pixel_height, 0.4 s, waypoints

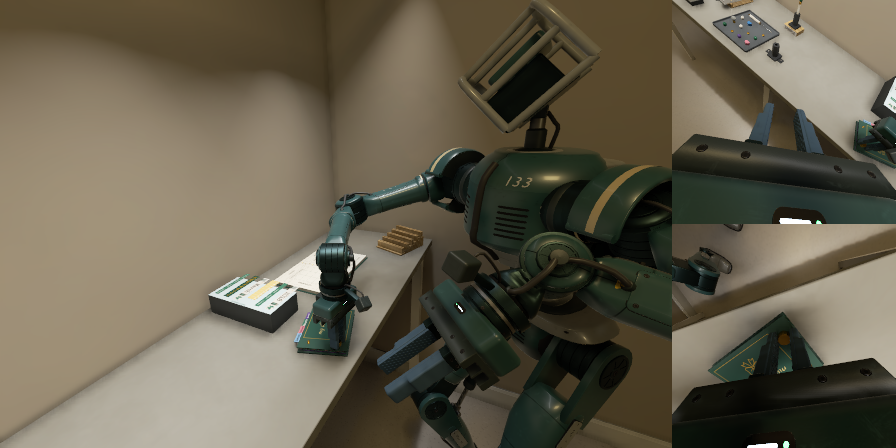R -19 478 587, 0 100 0, -55 0 -83, 17. L 53 278 278, -80 60 -7, -9 -1 100, 30. Base. Camera 510, -2 31 95, 100 5 0

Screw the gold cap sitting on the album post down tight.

R337340029500603500483 L392374232 B500500500
